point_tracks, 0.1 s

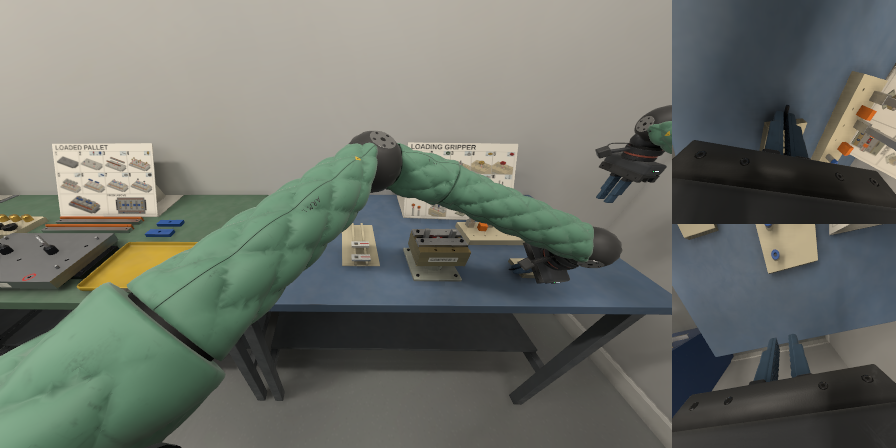R 831 -83 688, 1 81 58, 1 -58 81, 15. L 543 134 668, 2 41 91, 1 -91 41, 4. Base. Camera 525, -1 -81 -58
0: (635.7, 157.6, 0.619)
1: (611.0, 198.7, 0.674)
2: (600.1, 193.3, 0.703)
10: (552.1, 257.0, 0.558)
11: (515.9, 263.9, 0.673)
12: (518.5, 272.0, 0.663)
base: (0.000, 0.000, 0.000)

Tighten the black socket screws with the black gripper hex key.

0: (635.8, 157.5, 0.618)
1: (611.1, 198.7, 0.674)
2: (600.2, 193.2, 0.702)
10: (552.1, 257.1, 0.558)
11: (516.1, 264.6, 0.672)
12: (518.3, 271.4, 0.663)
